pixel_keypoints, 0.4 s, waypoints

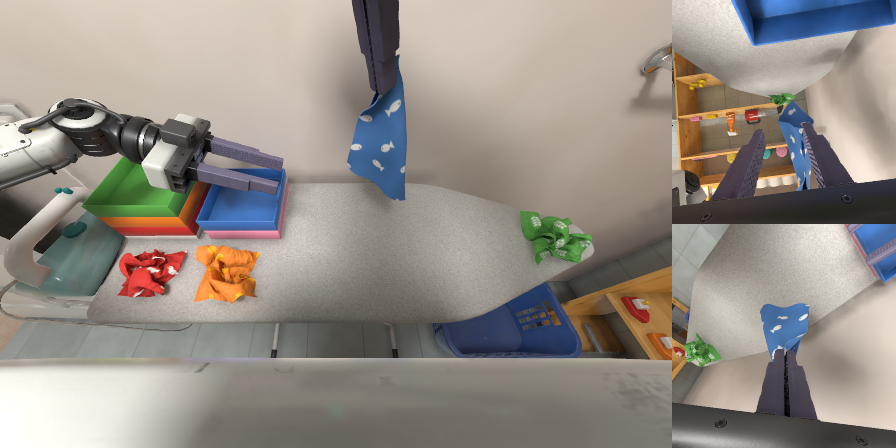R 57 -179 274, 28 34 90, -64 -63 44, 2. L -110 -87 394, 94 20 28, 0 -82 58, 49. Base. Head 0 55. Camera 1343, 0 -57 -82

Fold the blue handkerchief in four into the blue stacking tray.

R530101500551285503540278496 B500500500 E500500
